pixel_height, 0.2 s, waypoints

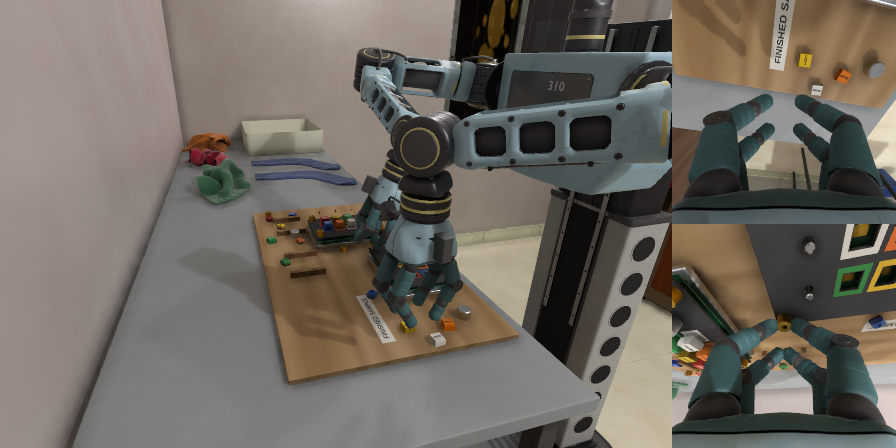R 65 342 722, -37 93 -4, 11 0 -99, 11, tips 18 -13 131, 19 14 131, -19 5 130, -19 -6 130. L 106 311 442, 0 100 0, 91 0 42, 22, tips 19 19 131, 19 -19 131, -19 -19 131, -19 19 131. Base. Camera 403, 0 39 92, 100 0 0

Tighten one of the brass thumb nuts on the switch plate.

R367237061500530500489t500508496i500488495m500488494r500511494 L414306092500500500499t500501500i500500500m500500500r500500500 B500500500
